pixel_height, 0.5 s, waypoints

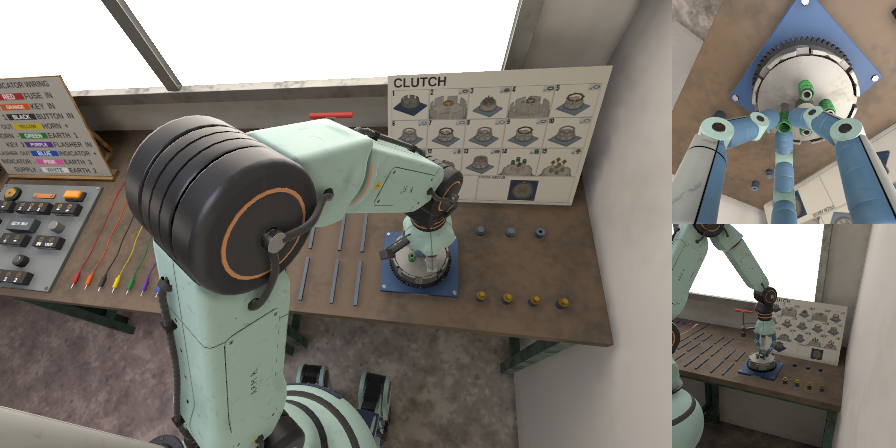R 64 708 301, 4 100 -1, -2 1 100, 11, tips 0 -14 146, 12 7 147, -11 7 147. Base. Camera 810, -16 87 47, 98 18 0

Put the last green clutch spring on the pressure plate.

R427254089501500500489t500505498i493497496m507497496 B500500500
